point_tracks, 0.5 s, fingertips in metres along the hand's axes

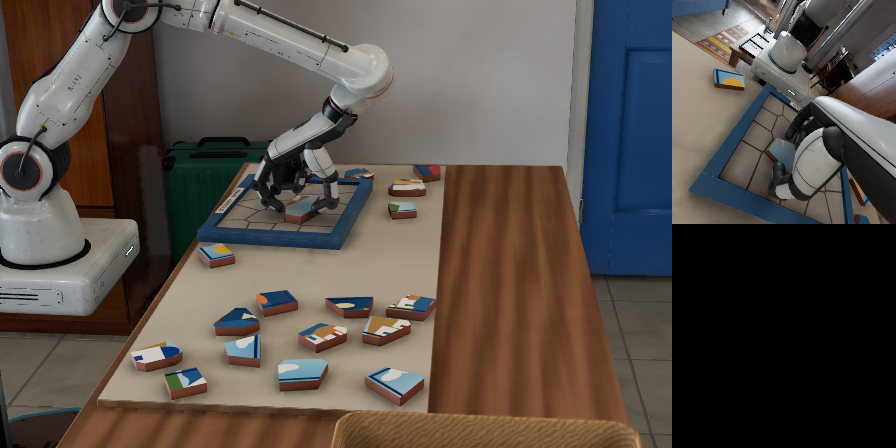R -70 -22 1844, 4 92 38, -96 -7 25, 32, tips 23 30 158, 23 103 160, 9 62 100, -14 58 89, -31 56 80. Base. Camera 697, -3 -93 -37
0: (293.5, 148.7, 1.798)
1: (310.5, 211.7, 1.837)
2: (283.6, 209.9, 1.850)
3 thumb: (0.023, 0.030, 0.158)
4 index: (0.023, 0.103, 0.160)
5 middle: (0.009, 0.062, 0.100)
6 ring: (-0.014, 0.058, 0.089)
7 little: (-0.031, 0.056, 0.080)
base: (0.000, 0.000, 0.000)

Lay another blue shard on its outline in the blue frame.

0: (293.2, 142.1, 1.778)
1: (310.5, 205.6, 1.819)
2: (282.8, 204.5, 1.830)
3 thumb: (0.023, 0.030, 0.157)
4 index: (0.023, 0.103, 0.159)
5 middle: (0.009, 0.062, 0.106)
6 ring: (-0.014, 0.057, 0.093)
7 little: (-0.030, 0.056, 0.084)
